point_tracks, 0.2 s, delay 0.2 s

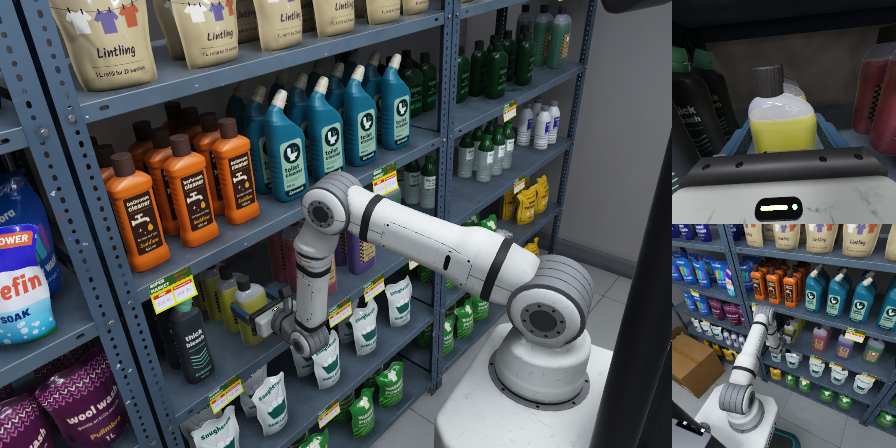R -218 192 1324, -72 -29 63, 69 -39 61, 83. Base. Camera 921, -6 -87 -49
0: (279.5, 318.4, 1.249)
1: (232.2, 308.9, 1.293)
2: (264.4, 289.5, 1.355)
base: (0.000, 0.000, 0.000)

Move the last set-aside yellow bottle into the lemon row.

0: (279.6, 318.8, 1.249)
1: (228.8, 311.2, 1.287)
2: (267.7, 287.9, 1.362)
